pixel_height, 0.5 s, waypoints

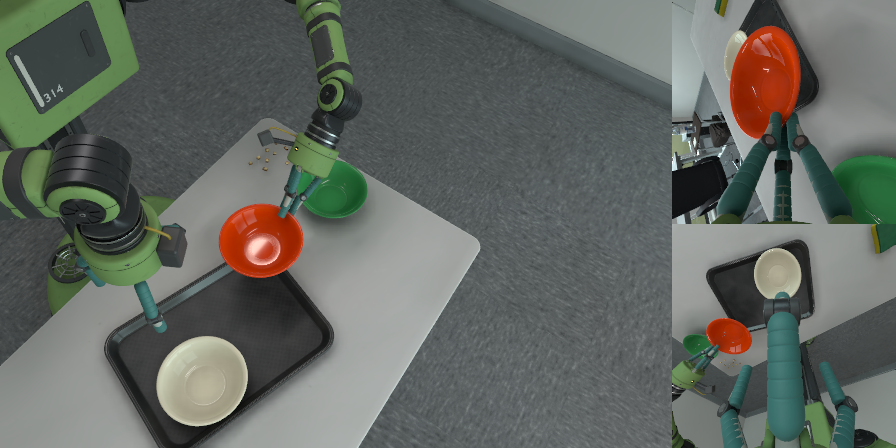R -187 625 278, 0 100 0, -56 0 -83, 102. L -30 851 544, -40 67 -63, -56 37 74, 8. Camera 980, 7 85 52, 100 -8 0

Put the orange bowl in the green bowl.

R147286355500500500501 L343144114505475498492
